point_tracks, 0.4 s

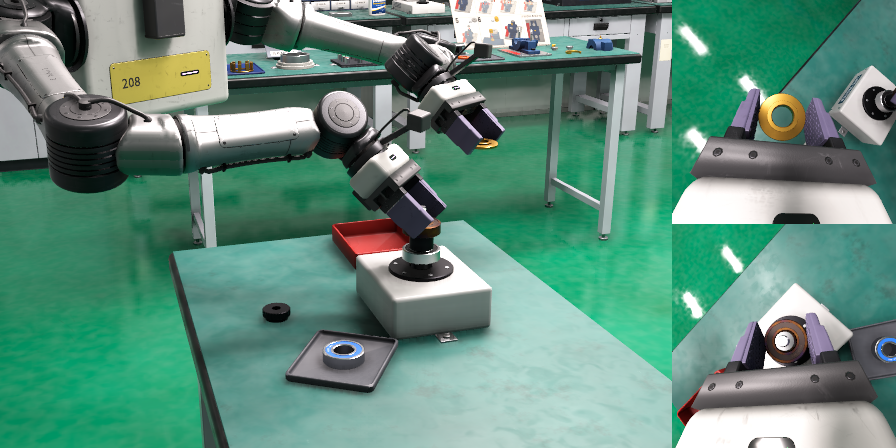R 120 -10 1195, 69 72 -6, -39 31 -87, 51. L 233 -138 1409, 60 74 -31, -67 25 -70, 55. Base. Camera 521, -2 -95 -33
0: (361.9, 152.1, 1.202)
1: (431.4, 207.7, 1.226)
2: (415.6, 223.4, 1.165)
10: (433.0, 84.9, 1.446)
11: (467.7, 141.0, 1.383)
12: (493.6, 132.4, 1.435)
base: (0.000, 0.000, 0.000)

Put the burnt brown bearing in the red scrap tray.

0: (361.1, 127.0, 1.191)
1: (430.5, 184.1, 1.211)
2: (416.8, 196.7, 1.158)
10: (433.0, 84.7, 1.446)
11: (469.4, 140.2, 1.386)
12: (492.0, 132.8, 1.431)
